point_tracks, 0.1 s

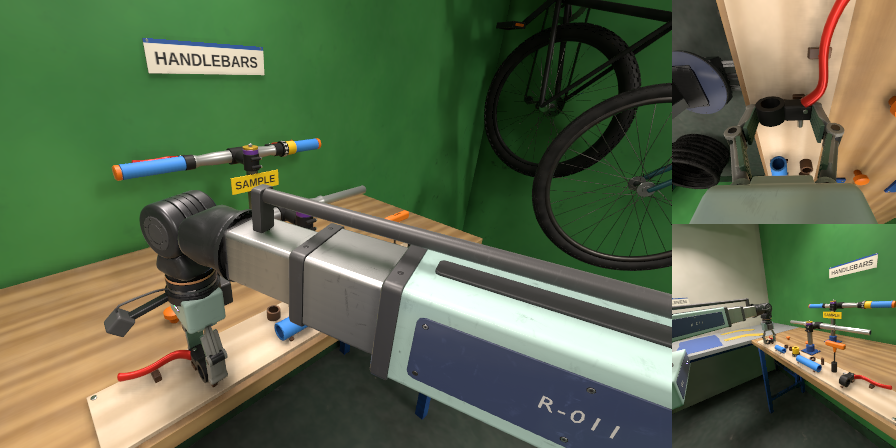R -198 205 516, -3 91 42, -68 -33 66, 64. Base. Camera 1242, 3 -91 -42
0: (193.9, 292.8, 0.465)
1: (217.9, 374.3, 0.488)
2: (194.6, 341.8, 0.543)
base: (0.000, 0.000, 0.000)

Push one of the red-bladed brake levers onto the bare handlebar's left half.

0: (174.5, 275.8, 0.453)
1: (198.0, 357.5, 0.480)
2: (179.5, 330.4, 0.527)
